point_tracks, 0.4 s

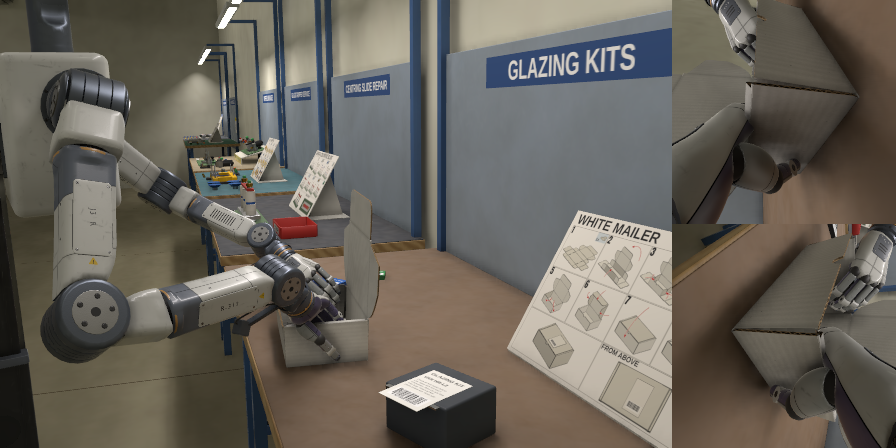R -4 242 1203, 62 76 18, -16 -9 98, 5, tips 16 37 123, 21 57 125, 4 57 124, -13 56 122, -27 56 109. L -22 187 1434, 70 70 13, -20 1 98, 8, tips 20 -38 123, 21 -60 123, 4 -63 124, -12 -65 122, -26 -67 110. Base. Camera 480, -3 -98 -18
0: (292.2, 304.4, 1.182)
1: (333.8, 353.4, 1.191)
2: (331.7, 349.6, 1.215)
3: (0.016, 0.037, 0.123)
4: (0.021, 0.057, 0.125)
5: (0.004, 0.057, 0.124)
6: (-0.013, 0.056, 0.122)
7: (-0.027, 0.056, 0.109)
10: (287.0, 269.5, 1.418)
11: (323.9, 305.6, 1.447)
12: (326.2, 307.1, 1.420)
13: (0.020, -0.038, 0.123)
14: (0.021, -0.060, 0.123)
15: (0.004, -0.063, 0.124)
16: (-0.012, -0.065, 0.122)
17: (-0.026, -0.067, 0.110)
base: (0.000, 0.000, 0.000)

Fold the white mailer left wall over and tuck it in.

0: (294.8, 307.9, 1.181)
1: (336.0, 356.5, 1.193)
2: (334.1, 353.4, 1.212)
3: (0.015, 0.052, 0.117)
4: (0.021, 0.051, 0.123)
5: (0.004, 0.054, 0.123)
6: (-0.013, 0.055, 0.121)
7: (-0.027, 0.057, 0.109)
10: (284.3, 278.1, 1.424)
11: (319.1, 317.4, 1.442)
12: (321.0, 317.7, 1.423)
13: (0.016, -0.047, 0.120)
14: (0.021, -0.064, 0.124)
15: (0.004, -0.066, 0.125)
16: (-0.012, -0.064, 0.121)
17: (-0.028, -0.065, 0.109)
